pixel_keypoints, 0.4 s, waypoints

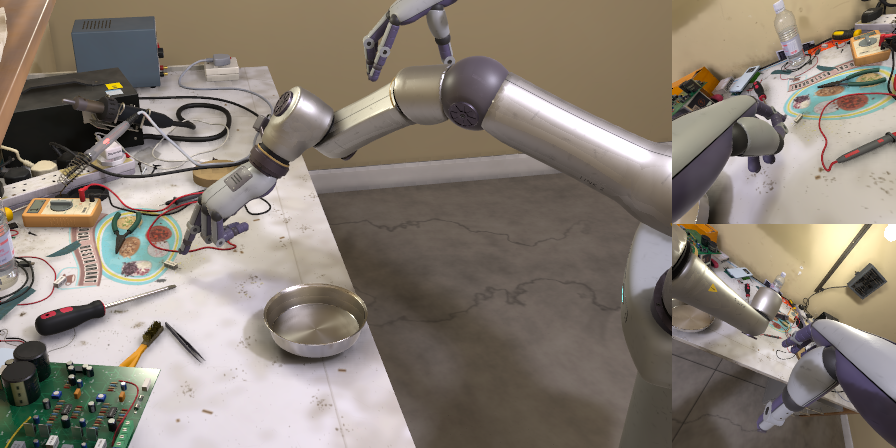R 123 -248 1305, -1 87 50, -100 1 -3, 106, tips 16 -12 136, 28 115 137, 6 116 138, -18 116 134. L -183 28 1324, -10 78 61, 84 -26 48, 0, tips 32 -89 100, 29 -117 136, 5 -36 98, -11 -31 88. Camera 730, 1 -87 -50

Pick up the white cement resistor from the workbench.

R579159500 L384436507390521507376527506t500497496i500503501m500500500r500500500
